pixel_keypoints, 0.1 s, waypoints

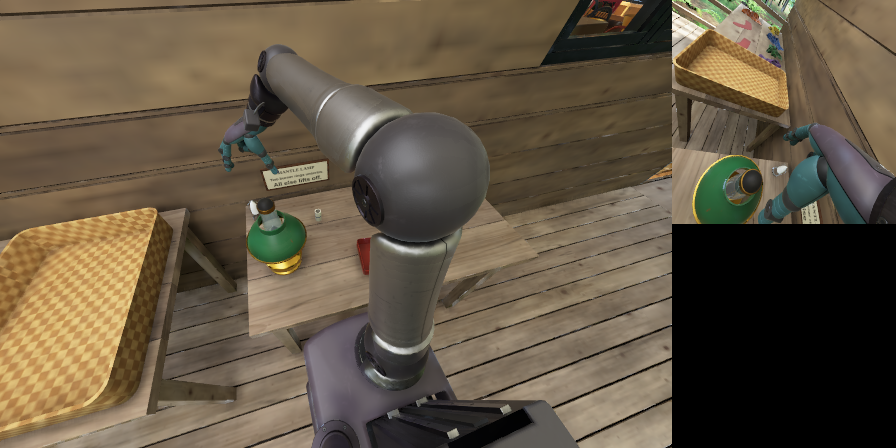R -210 -140 555, 0 62 79, -99 -12 9, 96, tips 15 -12 123, 23 106 124, 6 106 125, -10 40 66, -21 39 60. Base. Head -17 52. Camera 833, 0 -62 -79

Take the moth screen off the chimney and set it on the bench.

R406376581t500500500i500500500m500500500r500500500l500500500 B500500500 E500500
